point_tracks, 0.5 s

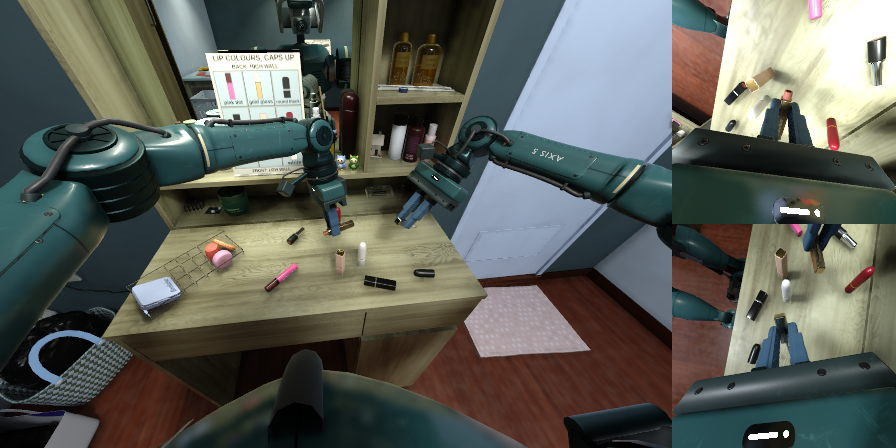R 157 -9 505, -55 74 39, -45 -65 61, 14. L -6 10 529, 18 85 49, -38 -40 84, 13. Base. Head -7 41. Camera 1210, 0 -75 -66
0: (443.7, 175.0, 0.458)
1: (409.4, 223.8, 0.494)
2: (399.9, 214.3, 0.515)
10: (321.8, 179.1, 0.470)
11: (329.9, 224.5, 0.543)
12: (335.1, 230.4, 0.515)
base: (0.000, 0.000, 0.000)
head: (-0.119, 0.720)

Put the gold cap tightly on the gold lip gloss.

0: (439.6, 171.7, 0.438)
1: (396.5, 215.4, 0.436)
2: (389.3, 208.5, 0.445)
10: (307.4, 172.9, 0.445)
11: (322.0, 226.0, 0.495)
12: (329.4, 225.9, 0.483)
